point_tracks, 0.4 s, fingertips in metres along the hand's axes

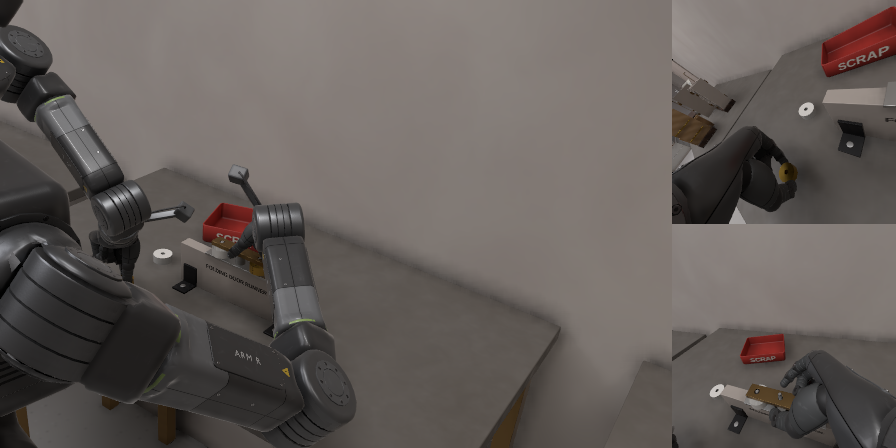R -161 40 1311, -64 43 64, 53 -35 77, 20, tips 15 23 124, 15 71 126, 6 44 74, -10 40 66, -21 39 60. L -374 95 1342, -10 88 47, 36 47 -80, 11, tips 14 -29 124, 15 -64 125, 7 -45 63, -10 -43 56, -22 -42 51. Base. Camera 787, 10 -88 -47
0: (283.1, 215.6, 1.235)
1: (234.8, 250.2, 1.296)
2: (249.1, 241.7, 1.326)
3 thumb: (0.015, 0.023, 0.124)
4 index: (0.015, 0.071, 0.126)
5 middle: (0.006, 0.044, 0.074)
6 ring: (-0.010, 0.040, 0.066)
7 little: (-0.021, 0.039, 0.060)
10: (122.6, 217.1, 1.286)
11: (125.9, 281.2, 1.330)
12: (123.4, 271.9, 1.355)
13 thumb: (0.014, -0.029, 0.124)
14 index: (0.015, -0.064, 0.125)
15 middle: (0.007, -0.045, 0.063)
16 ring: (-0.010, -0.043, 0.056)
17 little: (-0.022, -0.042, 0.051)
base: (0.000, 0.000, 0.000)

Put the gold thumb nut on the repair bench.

0: (283.0, 219.3, 1.237)
1: (234.8, 253.6, 1.298)
2: (249.2, 244.9, 1.329)
3 thumb: (0.015, 0.022, 0.124)
6 ring: (-0.010, 0.040, 0.065)
7 little: (-0.021, 0.039, 0.059)
10: (122.1, 226.2, 1.293)
11: (125.0, 287.9, 1.342)
12: (123.5, 281.8, 1.358)
13 thumb: (0.016, -0.042, 0.120)
14 index: (0.017, -0.052, 0.121)
